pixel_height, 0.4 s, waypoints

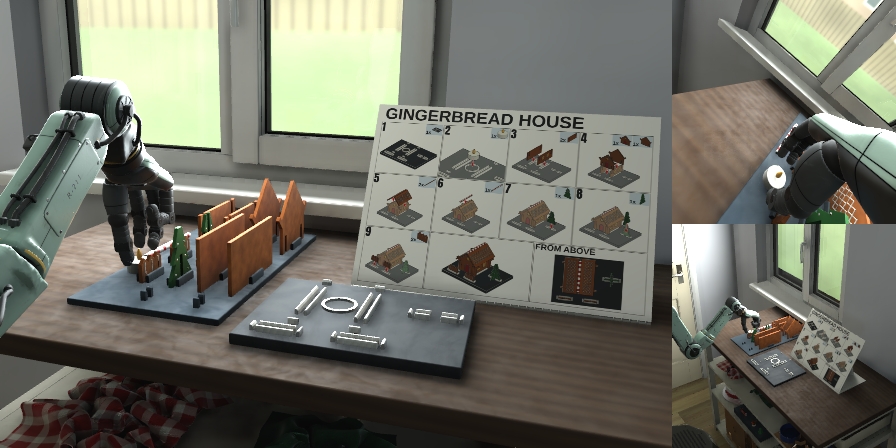R -300 299 951, 1 100 5, 11 -5 99, 50, tips 19 22 148, 31 91 150, 8 91 150, -13 48 80. Base. Camera 351, 1 26 97, 100 -2 0

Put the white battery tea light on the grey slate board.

R136254036500500500500t500500500i500500500m500500500r500500500 B500500500
